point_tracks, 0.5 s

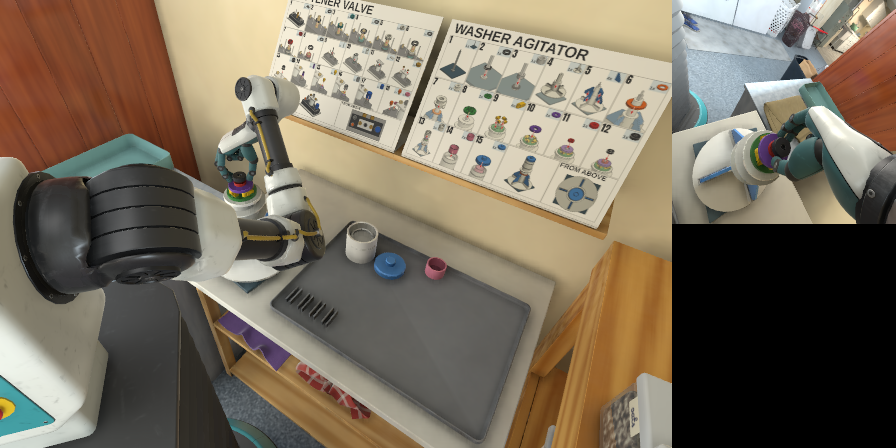R -232 -117 904, -3 73 68, -100 -2 -3, 31, tips 15 26 124, 23 72 126, 6 72 125, -10 40 66, -21 39 59. Base. Camera 820, 3 -73 -68
0: (231.6, 130.2, 0.822)
1: (249.9, 174.9, 0.905)
2: (228.7, 174.4, 0.904)
3: (0.015, 0.026, 0.124)
4: (0.023, 0.072, 0.126)
5: (0.006, 0.072, 0.125)
6: (-0.010, 0.040, 0.066)
7: (-0.021, 0.039, 0.059)
base: (0.000, 0.000, 0.000)

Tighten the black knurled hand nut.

0: (231.5, 130.6, 0.820)
1: (243.8, 178.3, 0.893)
2: (234.8, 172.3, 0.910)
3: (0.016, 0.042, 0.119)
4: (0.023, 0.063, 0.123)
5: (0.006, 0.063, 0.122)
6: (-0.010, 0.040, 0.064)
